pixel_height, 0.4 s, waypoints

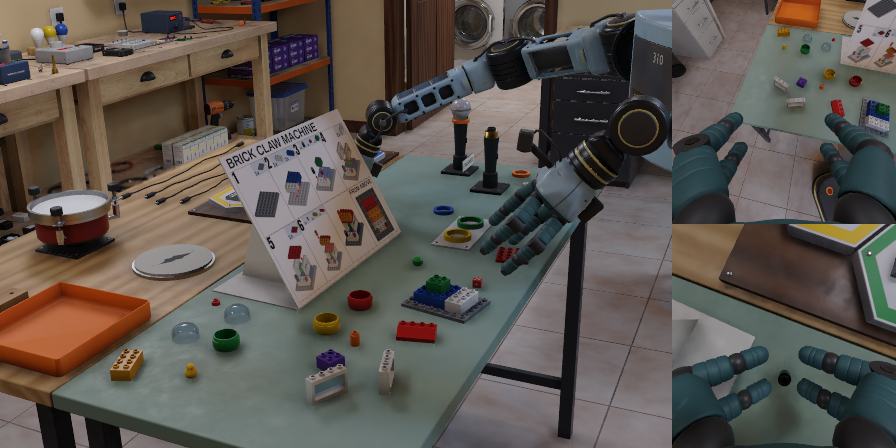R -16 634 1864, -45 89 4, 9 0 100, 25, tips 19 -21 109, 19 20 109, -19 20 109, -19 -20 109. L 203 411 1027, -67 72 19, 27 0 96, 85, tips 19 50 131, 19 -51 131, -19 -50 131, -19 50 131. Base. Camera 669, -1 35 94, 100 4 0

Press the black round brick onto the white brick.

R338207019500500500501t500500500i500501500m500501500r500500500 L503240258500500500501t500500500i500500500m500500500r500500500
